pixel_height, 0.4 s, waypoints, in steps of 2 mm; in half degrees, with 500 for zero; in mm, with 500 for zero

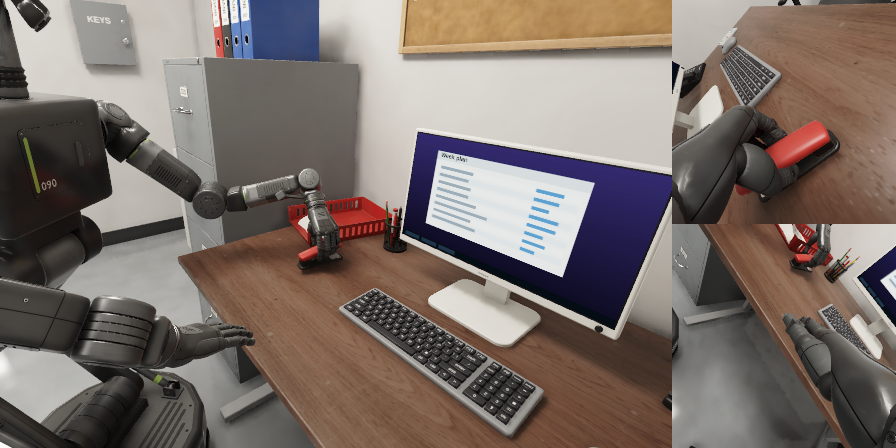R -216 469 437, 2 100 5, 39 -5 92, 29, tips 56 104 75, 27 143 97, 4 153 102, -18 145 97, -40 123 85. L -41 505 953, 1 100 -2, -42 2 91, 16, tips 16 -31 123, 21 -64 125, 4 -60 125, -12 -59 121, -27 -67 109. Camera 1285, 1 39 92, 100 -2 0

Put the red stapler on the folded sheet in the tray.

R197378408500500500499t499500500i500500500m500499501r501499501l500500499 L318237415500500500485t500479494i500514496m500506497r501503499l501501500
